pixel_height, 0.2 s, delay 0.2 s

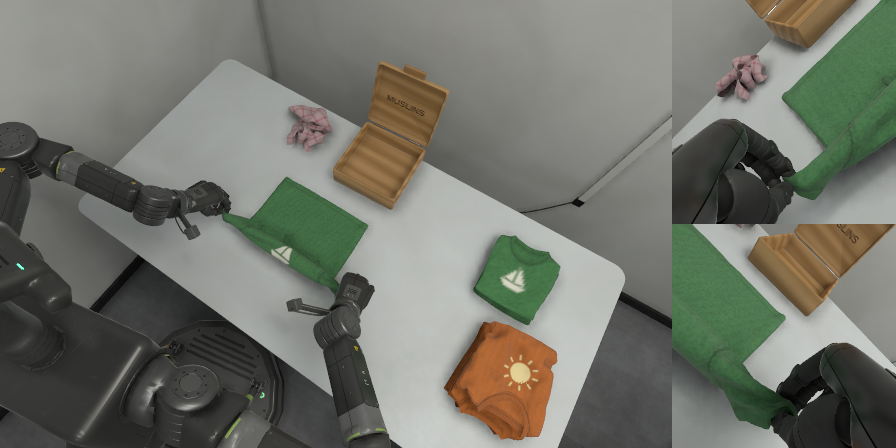R 20 999 253, 2 100 6, 35 -7 93, 0, tips 15 45 122, 21 58 125, 4 56 124, -12 53 122, -28 55 109. L -320 998 479, 4 100 4, -69 6 -72, 0, tips 14 -51 120, 22 -59 126, 5 -54 124, -13 -52 122, -28 -54 110. Base. Camera 1072, -1 91 41, 100 1 0

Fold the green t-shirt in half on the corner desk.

R339310041495500501500t503523488i499483494m501493497l500500500 L213227041496500503500t505482490i498519492m500505497r500500500l500500500 B500500500
